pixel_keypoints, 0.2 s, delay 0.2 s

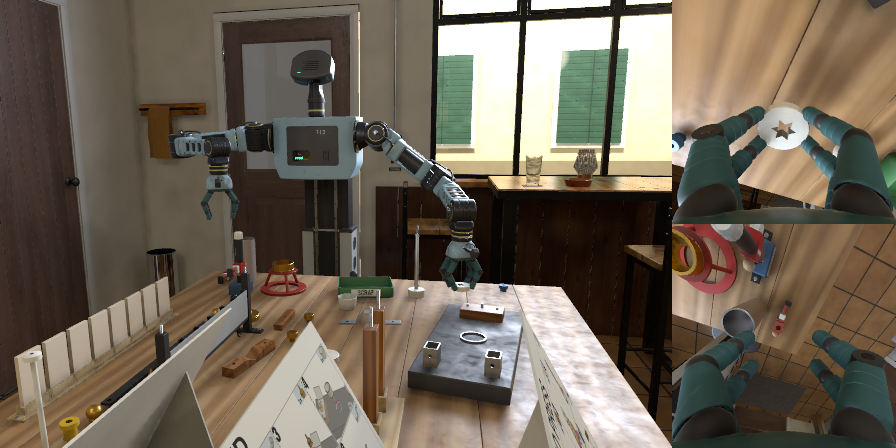R -382 -32 1734, 1 98 18, -99 4 -17, 59, tips 19 -38 131, 19 37 131, -19 38 131, -19 -38 131. L 370 178 1551, 2 98 18, -97 6 -22, 37, tips 19 26 131, 19 -27 131, -19 -27 131, -19 27 131. Base. Camera 514, -1 -98 -18

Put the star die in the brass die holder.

R383431500t500500500i500500500m500500500r500500500 L601497444593560448607560443t500491498i500516496m500515496r500484495 B500500500
